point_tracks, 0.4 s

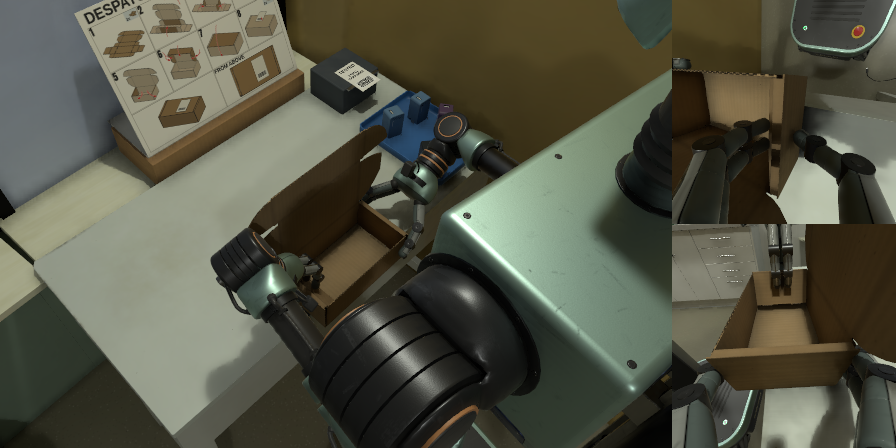R 82 11 1105, -63 77 -2, -71 -57 41, 116, tips 0 -67 146, 12 67 147, -12 66 147. L -61 117 1007, 28 28 92, -63 78 -5, 24, tips 0 18 144, 12 -23 147, -12 -23 147. Base. Camera 926, 3 -60 -80
0: (417.1, 180.3, 1.107)
1: (404.8, 249.6, 1.078)
2: (352.1, 208.6, 1.133)
3: (0.000, -0.067, 0.146)
4: (0.012, 0.067, 0.147)
5: (-0.012, 0.066, 0.147)
10: (274.7, 276.3, 0.897)
11: (292.5, 299.5, 1.006)
12: (308.2, 279.8, 1.008)
13: (0.000, 0.018, 0.144)
14: (0.012, -0.023, 0.147)
15: (-0.012, -0.023, 0.147)
base: (0.000, 0.000, 0.000)

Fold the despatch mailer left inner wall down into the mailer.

0: (416.9, 180.3, 1.107)
1: (401.8, 247.3, 1.080)
2: (354.6, 210.7, 1.130)
3: (0.000, -0.062, 0.147)
4: (0.012, 0.062, 0.149)
5: (-0.012, 0.060, 0.148)
10: (272.5, 279.3, 0.898)
11: (294.8, 296.9, 1.007)
12: (302.0, 287.9, 1.008)
13: (0.000, -0.006, 0.133)
14: (0.012, 0.000, 0.139)
15: (-0.012, 0.000, 0.139)
